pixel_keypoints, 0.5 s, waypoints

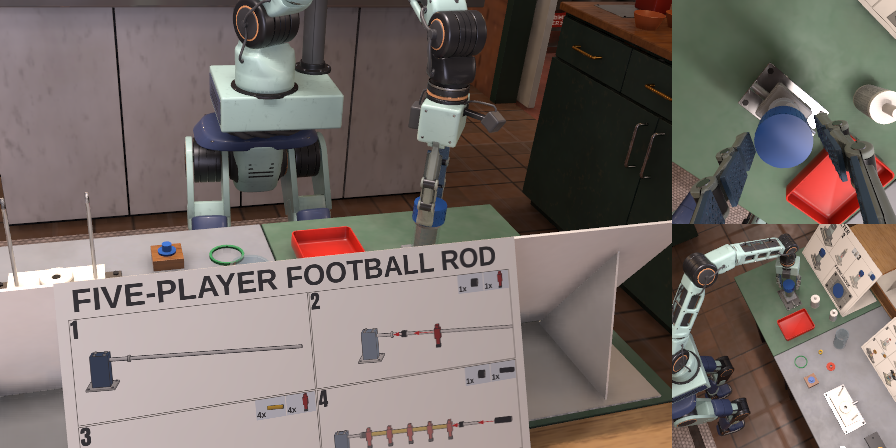R 156 -35 1204, -7 87 50, -31 45 -84, 66. Camera 686, 7 -87 -50

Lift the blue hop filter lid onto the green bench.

R603367501608463482578472519
